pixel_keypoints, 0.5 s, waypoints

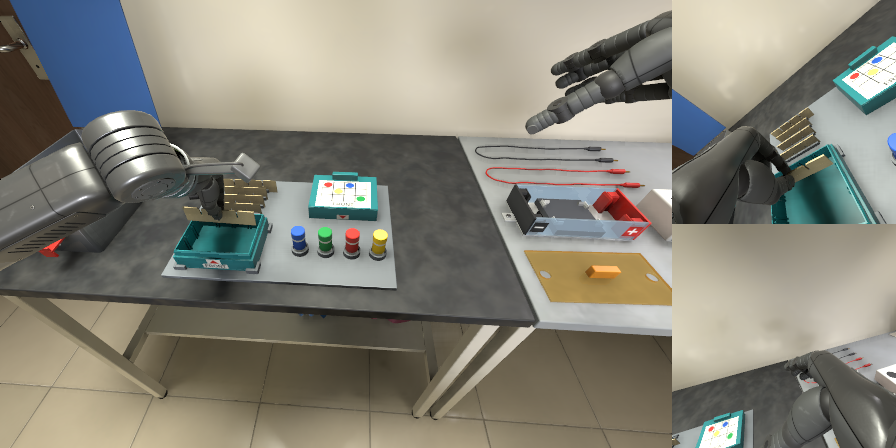R 228 -135 309, -55 12 83, 58 -66 47, 96, tips 15 -12 123, 21 106 124, 4 106 125, -13 107 122, -28 104 102. L -206 -23 516, -7 64 77, 6 77 -63, 0, tips 15 -41 124, 16 -53 125, 6 -45 62, -10 -42 56, -22 -42 51. Camera 437, 0 -70 -71

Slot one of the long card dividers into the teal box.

R886185498 L365399507383488506384476506t501491497i501508497m500500500r500501501l500500500
